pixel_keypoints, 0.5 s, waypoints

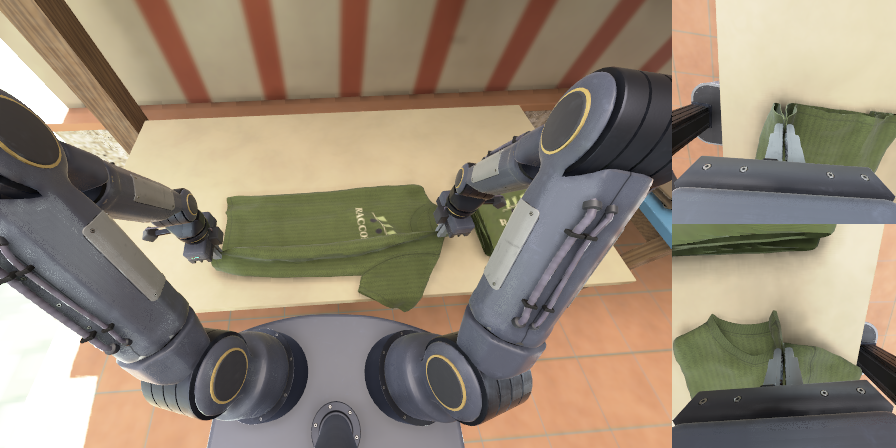R 294 20 750, 0 49 87, 12 87 -49, 4. L -316 78 711, 0 49 87, -11 -87 49, 4. Base. Camera 732, 0 -52 -86

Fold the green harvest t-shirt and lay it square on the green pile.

R622447477603481480606488486 L357479475378506483377522478 B500500500
